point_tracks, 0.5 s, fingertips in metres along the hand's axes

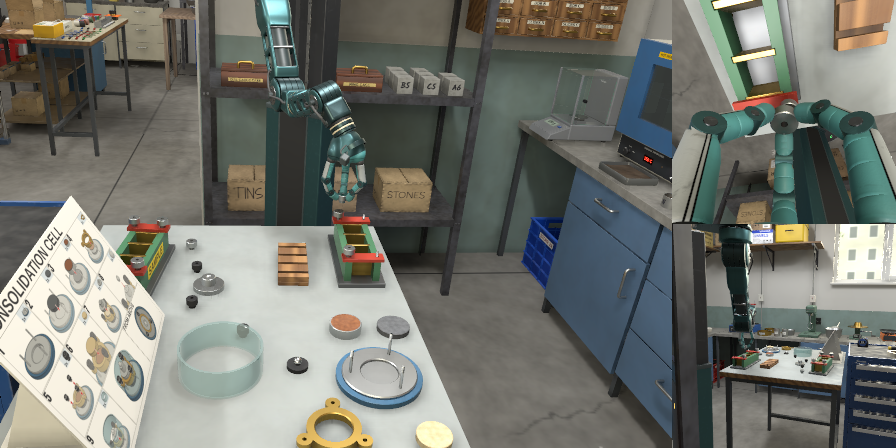R 17 -76 1467, -7 91 42, -83 -29 48, 21, tips 0 -19 152, 17 10 152, -16 9 152. Base. Camera 1538, 7 -90 -42
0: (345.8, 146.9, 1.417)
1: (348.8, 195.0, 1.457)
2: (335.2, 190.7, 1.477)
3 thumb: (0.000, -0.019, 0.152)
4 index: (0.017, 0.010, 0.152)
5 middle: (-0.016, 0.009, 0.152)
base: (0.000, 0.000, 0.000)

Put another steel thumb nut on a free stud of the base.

0: (369.1, 152.0, 1.450)
1: (369.5, 197.8, 1.496)
2: (360.0, 195.7, 1.505)
3 thumb: (0.000, -0.010, 0.149)
4 index: (0.007, 0.005, 0.147)
5 middle: (-0.004, 0.001, 0.146)
